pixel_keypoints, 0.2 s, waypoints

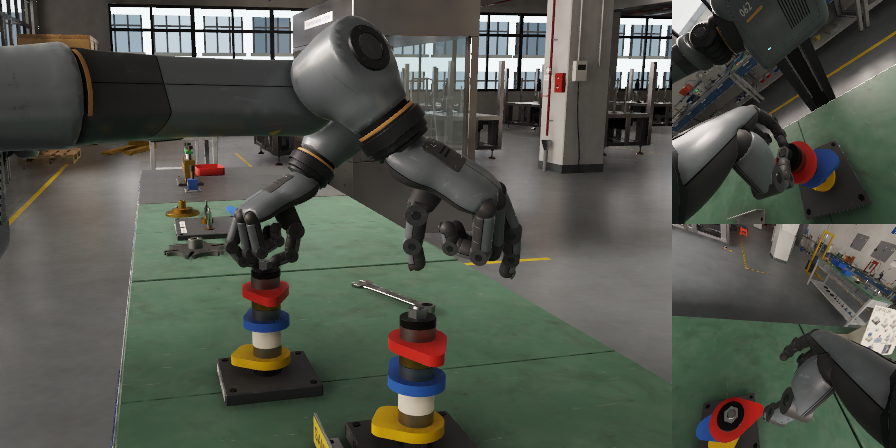R 123 38 701, 6 90 44, 93 11 -35, 48, tips 17 2 123, 27 90 125, 6 43 75, -13 40 67. L -97 61 970, -1 98 19, 91 -7 41, 5, tips 16 -31 108, 25 -59 109, 6 -45 63, -14 -42 57. Base. Camera 415, 0 -98 -20

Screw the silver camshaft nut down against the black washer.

R628386498593552497656565501t500500500i501500500m500500500r500500500 L427436497435566497421568500t502491496i499509495m500500500r500500500 B500500500
